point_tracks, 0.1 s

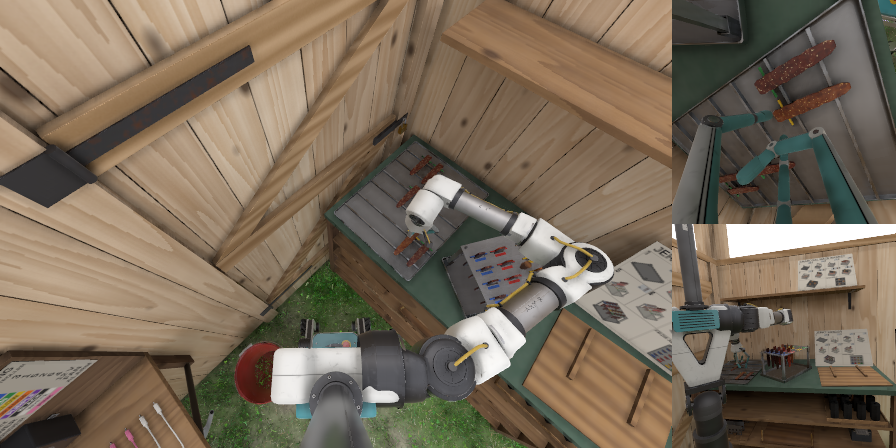R 291 27 1056, 18 23 96, -95 -19 23, 52, tips 0 -27 199, -38 -22 122, -23 13 199. Base. Camera 1033, -1 -41 -91
0: (417.0, 222.7, 0.941)
1: (424.0, 232.3, 1.047)
2: (404.2, 228.4, 1.064)
3: (0.000, -0.027, 0.199)
4: (-0.038, -0.022, 0.122)
5: (-0.023, 0.013, 0.199)
base: (0.000, 0.000, 0.000)

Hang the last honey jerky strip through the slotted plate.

0: (416.1, 223.4, 0.954)
1: (423.2, 233.1, 1.060)
2: (403.7, 229.0, 1.077)
